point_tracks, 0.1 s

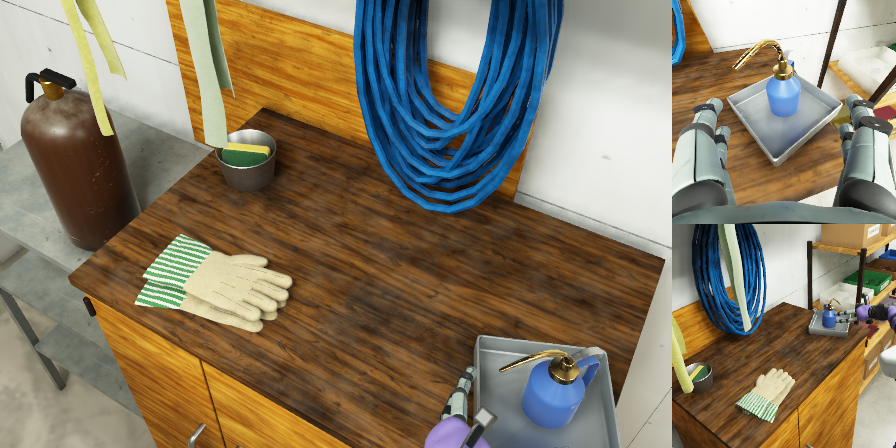R 222 254 821, 68 -16 71, 67 53 -52, 126, tips 18 -74 147, 18 74 147, -18 74 147, -18 -74 147. Camera 2119, -1 -69 -72
0: (456.7, 461.3, 0.736)
1: (463.8, 383.4, 0.859)
2: (556.1, 462.6, 0.783)
3: (0.018, -0.074, 0.147)
4: (0.018, 0.074, 0.147)
5: (-0.018, 0.074, 0.147)
6: (-0.018, -0.074, 0.147)

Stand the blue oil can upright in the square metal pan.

done
